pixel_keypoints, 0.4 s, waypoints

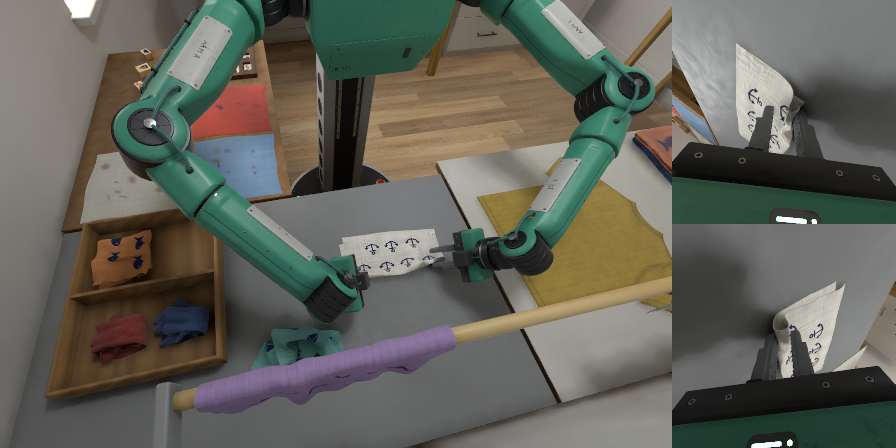R 49 121 738, 28 -1 96, -19 -98 4, 17. L 248 81 768, -54 14 83, 20 98 -4, 25. Base. Camera 719, 3 -52 -85

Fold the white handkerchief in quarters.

R509592475524596477519562480 L650546477605568479601535481 B500500500
